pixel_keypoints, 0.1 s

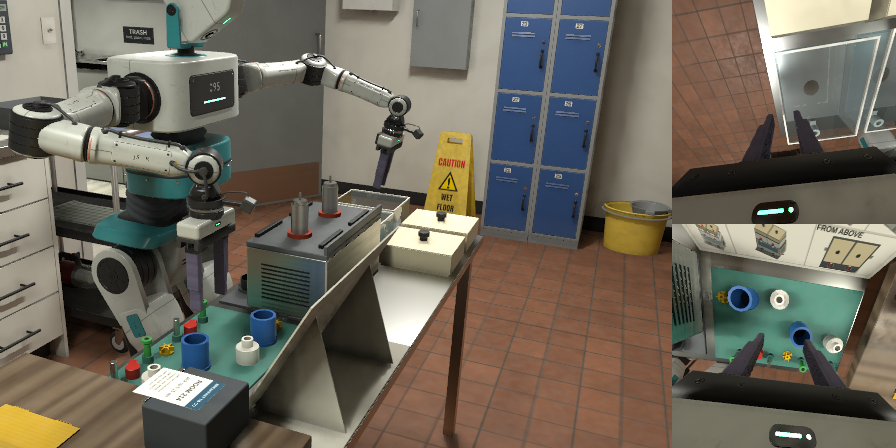R -246 140 1298, -3 95 32, -39 28 -88, 73. L 141 -134 2166, -22 90 38, -39 28 -88, 36. Base. Camera 687, 3 -95 -32

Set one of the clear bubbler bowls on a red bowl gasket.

R359546484375620484348648483 L551385500 B500500500
